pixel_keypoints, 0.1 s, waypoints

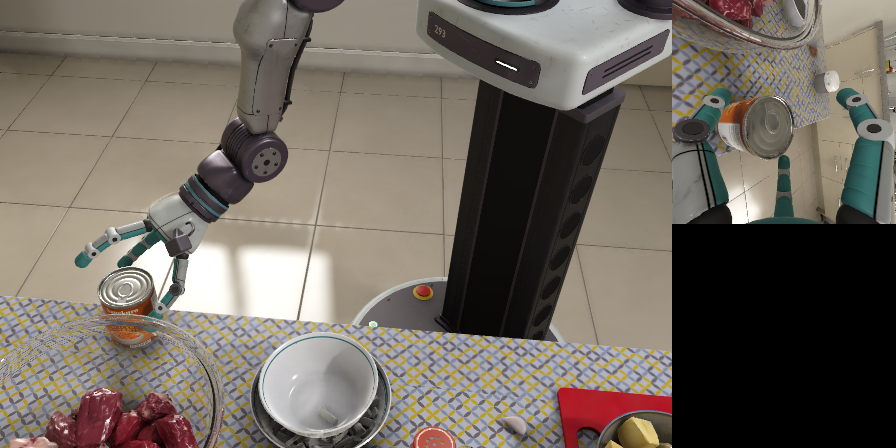R -263 68 852, -72 70 4, -68 -71 16, 110, tips 0 -62 123, 53 31 123, -53 31 124. Camera 1462, 0 -75 -67

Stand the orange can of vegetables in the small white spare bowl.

R352492506316648506251539505t500500500i501500500m500500500
